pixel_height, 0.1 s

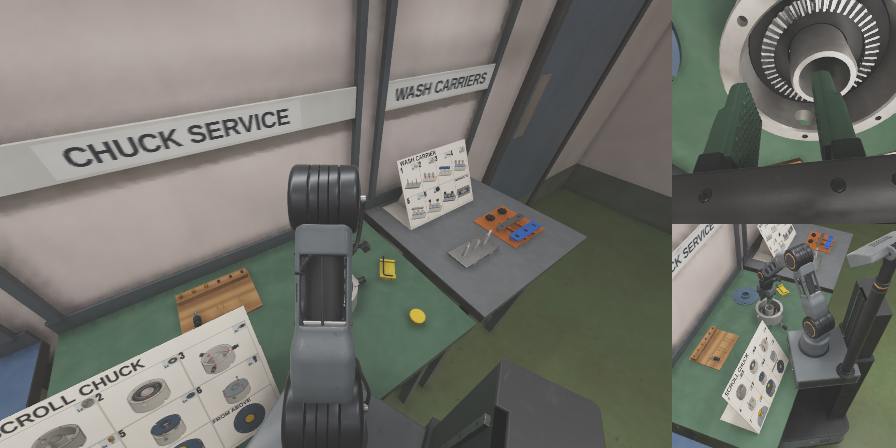R -10 651 530, 1 100 0, 30 0 -96, 38. Base. Head -59 41. Camera 765, 0 65 76, 100 0 0

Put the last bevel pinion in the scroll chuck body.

R312275114500523500500 B500500500
